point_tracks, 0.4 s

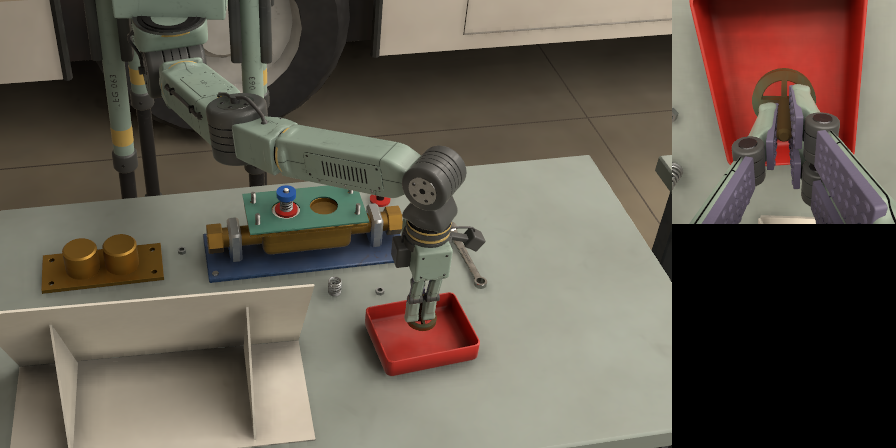R 125 125 1484, -3 76 65, 20 64 -74, 7. Base. Camera 1130, 3 -76 -65
0: (424.9, 246.4, 1.407)
1: (415.4, 299.6, 1.494)
2: (419.9, 311.9, 1.475)
base: (0.000, 0.000, 0.000)

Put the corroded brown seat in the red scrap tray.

0: (423.3, 258.7, 1.422)
1: (414.6, 312.0, 1.507)
2: (418.0, 321.3, 1.493)
